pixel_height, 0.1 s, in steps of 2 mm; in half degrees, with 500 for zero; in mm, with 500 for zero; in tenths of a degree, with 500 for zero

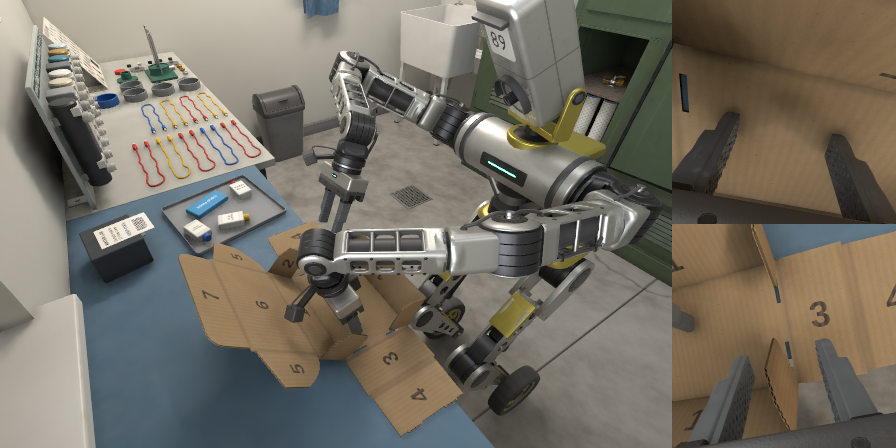R -23 520 626, -29 90 -31, -52 13 85, 46. L 8 611 446, 22 97 13, -51 0 86, 64. Base. Camera 1428, -1 64 77, 100 2 0

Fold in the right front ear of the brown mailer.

R330228447499504529500 L345319402500500499501 B500500500
